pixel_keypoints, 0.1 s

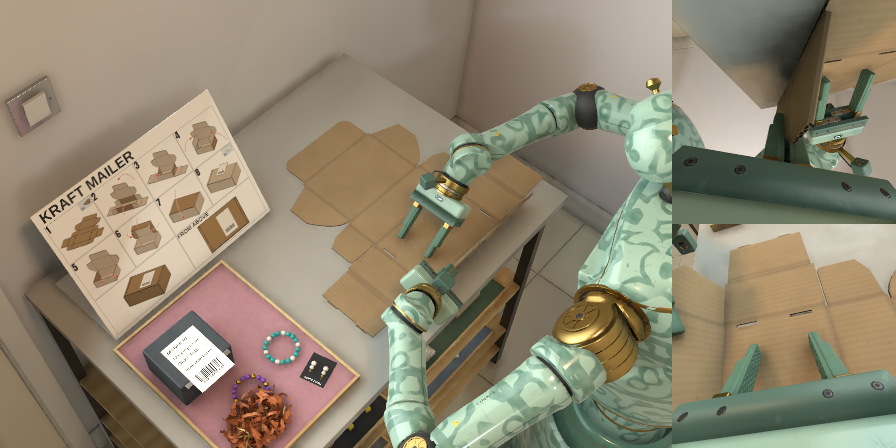R 166 38 1759, -49 83 26, -73 -55 40, 60. L 221 94 1664, 46 -35 82, -66 -75 5, 3. Base. Camera 1463, 0 -59 -81

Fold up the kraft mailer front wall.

R608456503594545503564513504 L586604500606562501612572500 B500500500
